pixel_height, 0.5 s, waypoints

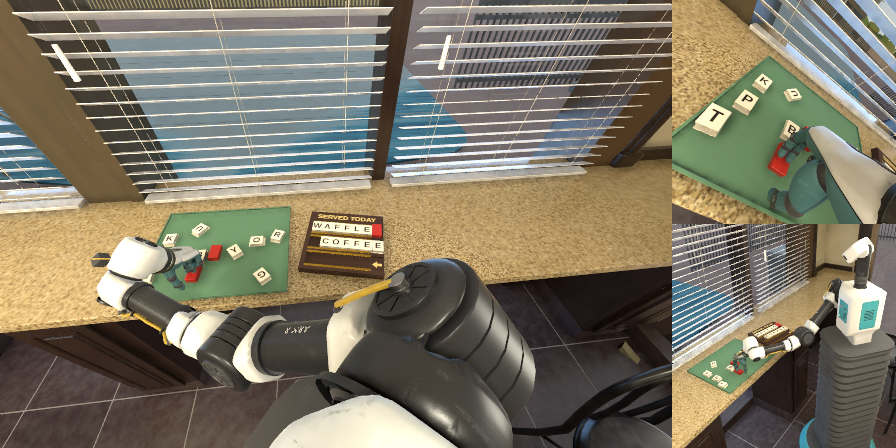R -426 633 401, 0 99 -11, -4 11 99, 44, tips 15 17 124, 24 77 125, 6 77 125, -10 40 66, -21 39 59. Base. Head -56 46. Camera 677, 0 72 69, 100 0 0

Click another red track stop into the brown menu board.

R183278044499500500501t500500500i500500500m500500500r500501499l500500500 E501500
